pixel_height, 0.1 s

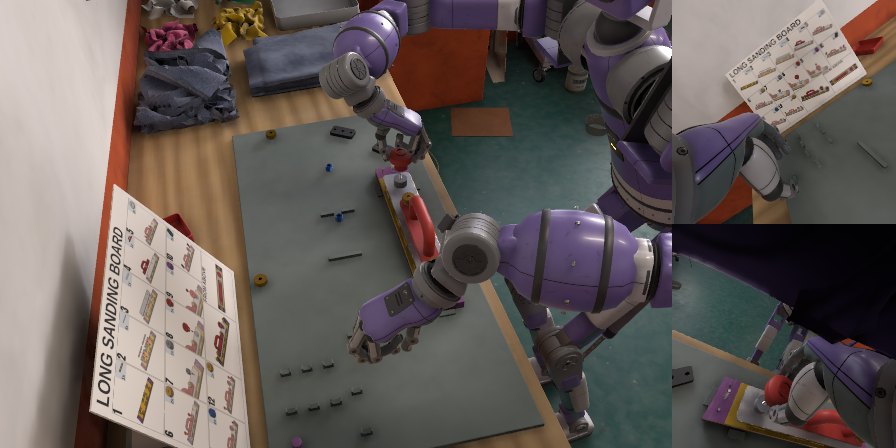R 80 795 1009, 0 100 0, 100 0 -3, 40, tips 14 18 124, 24 73 125, 6 72 125, -10 43 56. L 23 755 520, 0 100 0, 98 0 19, 38, tips 15 -20 124, 24 -73 125, 6 -73 125, -10 -40 66. Base. Camera 915, -5 70 72, 100 7 0

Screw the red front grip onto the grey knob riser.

R400155117500500500485t502517497i499492499m500492498r500500500 L387347160t500500500i500500500m500500500r500500500 B500500500
